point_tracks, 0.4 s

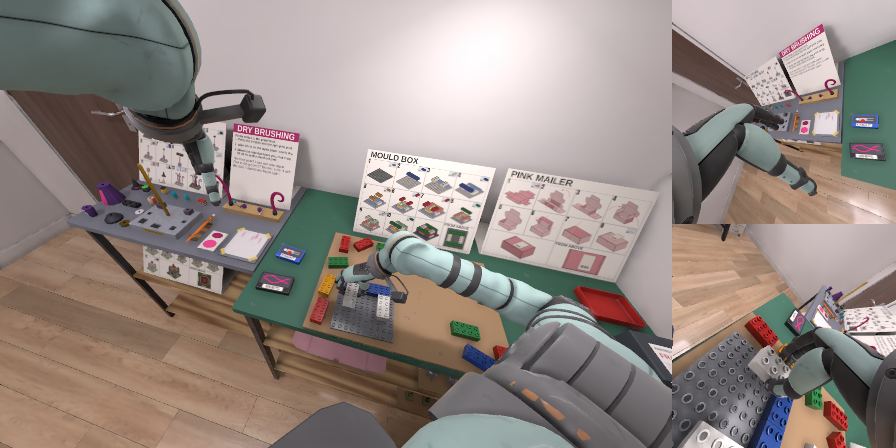R 40 179 588, -5 74 67, -97 -18 13, 27, tips 13 19 104, 18 59 105, 3 58 105. L -196 -65 346, -6 74 67, 52 60 -61, 81, tips 13 10 103, 18 -89 104, 3 -90 105. Base. Camera 594, 6 -74 -67
0: (355.4, 263.0, 0.507)
1: (359.1, 293.2, 0.585)
2: (341.4, 289.2, 0.591)
3: (0.013, 0.019, 0.104)
4: (0.018, 0.059, 0.105)
5: (0.003, 0.058, 0.105)
10: (175.3, 93.6, 0.266)
11: (214.2, 198.3, 0.315)
12: (203.1, 166.6, 0.377)
13: (0.013, 0.010, 0.103)
14: (0.018, -0.089, 0.104)
15: (0.003, -0.090, 0.105)
base: (0.000, 0.000, 0.000)

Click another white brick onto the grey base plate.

0: (352.8, 264.7, 0.510)
1: (353.8, 293.8, 0.589)
2: (341.7, 291.1, 0.593)
3: (0.013, 0.030, 0.102)
4: (0.018, 0.053, 0.104)
5: (0.003, 0.053, 0.104)
10: (175.3, 93.0, 0.265)
11: (214.3, 198.0, 0.315)
12: (203.1, 166.3, 0.376)
